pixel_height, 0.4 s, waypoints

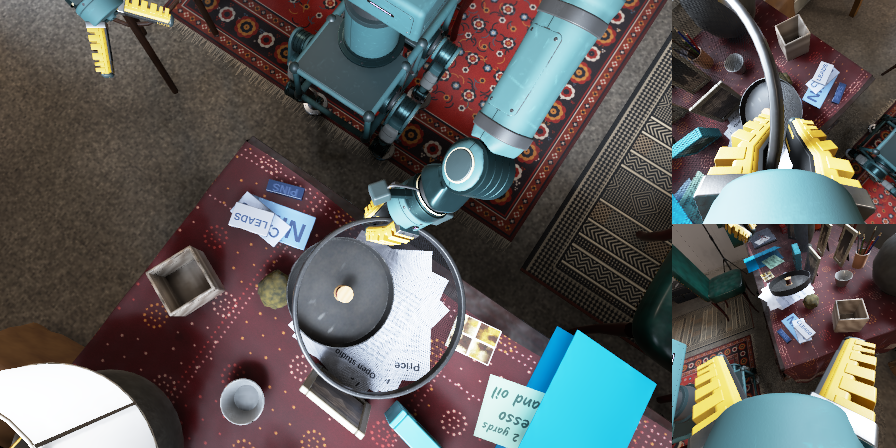R -310 699 413, 59 55 -59, -73 6 -68, 87. L 60 727 136, -59 78 -21, -4 24 97, 3. Camera 1064, 0 98 19, 100 0 0

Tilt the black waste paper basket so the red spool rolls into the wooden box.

R142050366 L333210380511502530497
